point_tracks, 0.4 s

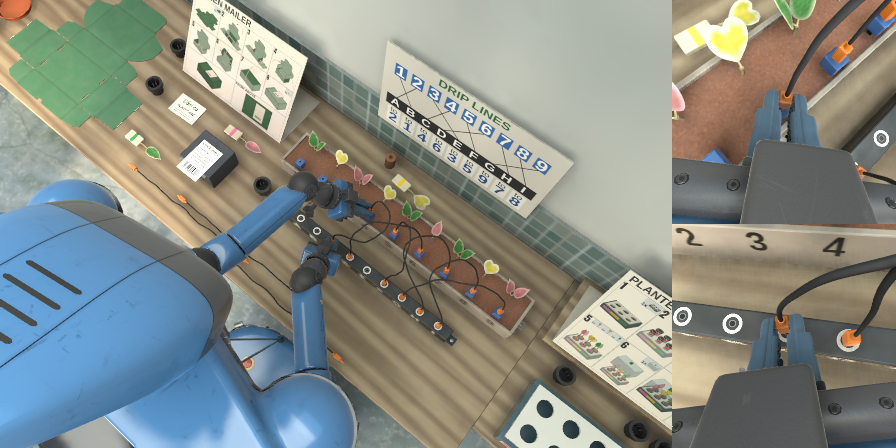R -12 54 1518, 27 -37 89, 93 35 -13, 11. L 81 -37 1500, 72 24 65, 1 94 -35, 11. Base. Camera 1510, 0 -35 -94
0: (317.7, 261.9, 1.411)
1: (325.4, 240.6, 1.520)
2: (335.9, 244.7, 1.516)
10: (333.1, 197.0, 1.422)
11: (365.3, 214.4, 1.495)
12: (365.0, 203.8, 1.506)
base: (0.000, 0.000, 0.000)

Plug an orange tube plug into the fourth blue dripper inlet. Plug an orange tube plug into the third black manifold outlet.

0: (317.9, 263.9, 1.428)
1: (327.3, 243.6, 1.536)
2: (334.0, 246.2, 1.533)
10: (333.2, 199.8, 1.438)
11: (364.9, 215.0, 1.513)
12: (364.7, 208.1, 1.520)
